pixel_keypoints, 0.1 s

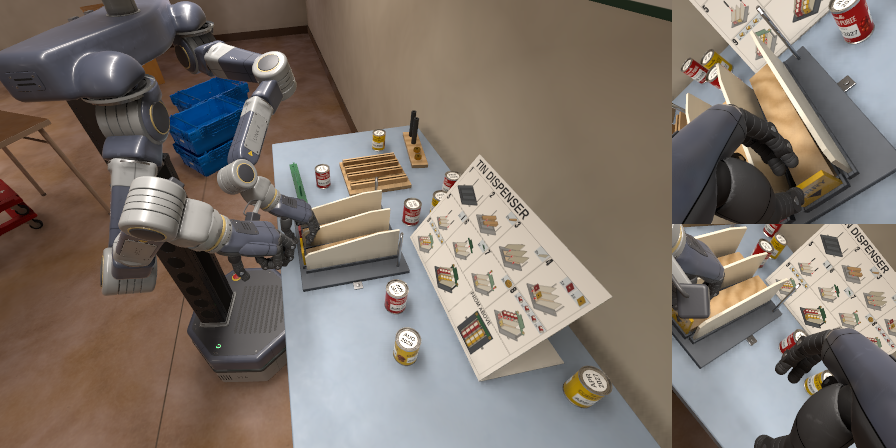R -134 79 613, 5 72 69, 86 -38 34, 59, tips 15 10 124, 24 83 125, 7 83 125, -10 40 66, -21 39 59. L -90 39 860, 6 71 70, -99 14 -6, 18, tips 15 -31 124, 23 -63 125, 6 -64 126, -10 -40 65, -21 -40 59. Base. Camera 720, -5 -72 -69

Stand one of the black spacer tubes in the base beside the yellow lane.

R413491500407576499448547502t500500500i500501500m500501500r500500500l501499499 L456454474456510477471507477t500500500i500500500m500500500r500500500l500501501 B500500500
